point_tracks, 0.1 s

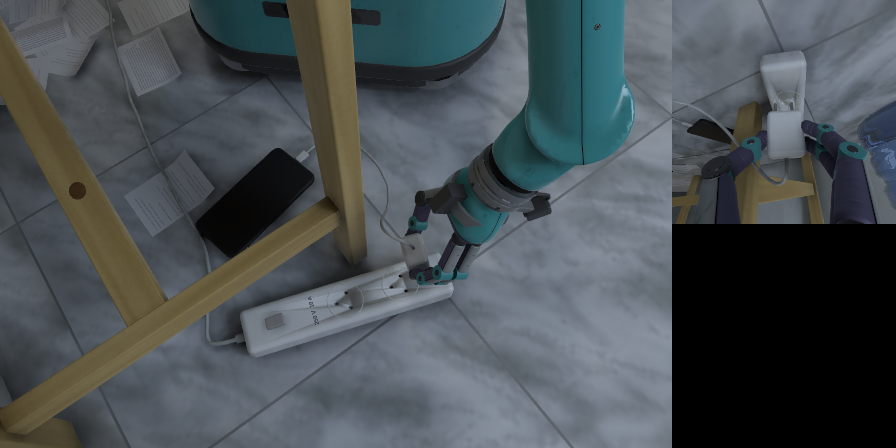R 89 29 626, -43 51 75, 22 86 -46, 29, tips 0 -20 121, 10 23 123, -10 23 123. Camera 688, -7 -41 -91
0: (488.6, 188.6, 0.536)
1: (412.2, 230.5, 0.637)
2: (425.1, 270.6, 0.615)
3: (0.000, -0.020, 0.121)
4: (0.010, 0.023, 0.123)
5: (-0.010, 0.023, 0.123)

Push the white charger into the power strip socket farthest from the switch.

0: (491.3, 198.6, 0.542)
1: (406.5, 244.5, 0.632)
2: (416.9, 272.5, 0.617)
3: (0.000, 0.022, 0.088)
4: (0.010, -0.016, 0.101)
5: (-0.010, -0.017, 0.101)
